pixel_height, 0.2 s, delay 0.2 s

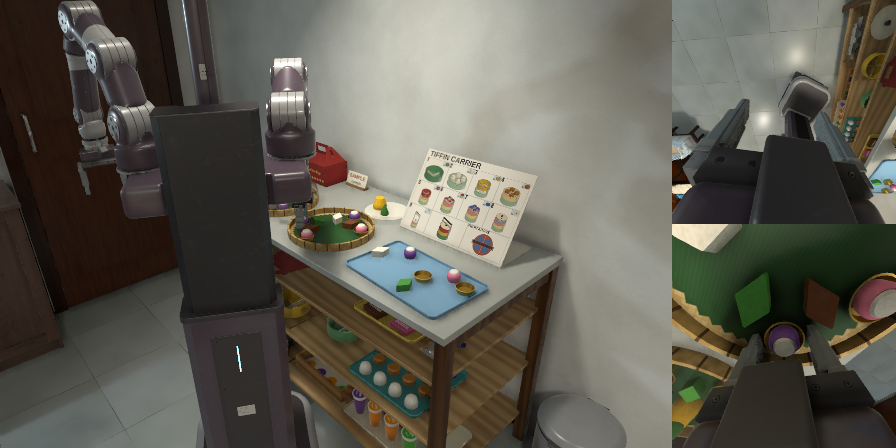R -147 765 1641, 0 100 -1, -11 -1 -99, 63. L -718 521 1406, 0 100 0, 90 0 44, 94. Base. Camera 790, -1 43 90, 100 3 0

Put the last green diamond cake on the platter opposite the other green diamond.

R303213058500498500500 L105186269500500500500
